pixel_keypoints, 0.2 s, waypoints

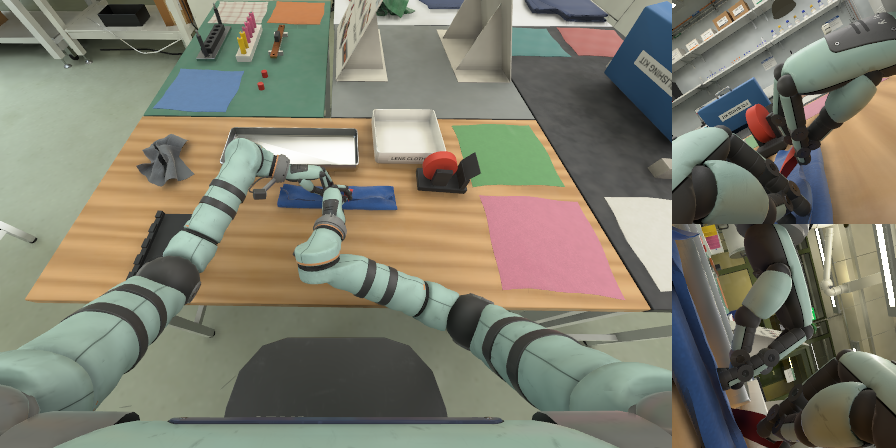R 21 -60 593, 43 -17 89, -13 -98 -12, 0, tips 12 42 104, 19 39 104, 2 39 106. L -22 -67 620, 50 62 60, -86 43 27, 0, tips 11 -48 100, 18 -37 103, 2 -38 105. Base. Head 0 52. Camera 1348, 0 -51 -86

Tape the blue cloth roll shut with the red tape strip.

R484471506t503517492i497489494m503491495 L462402498487461500494455500t504489493i498512494m502507496 B501501500
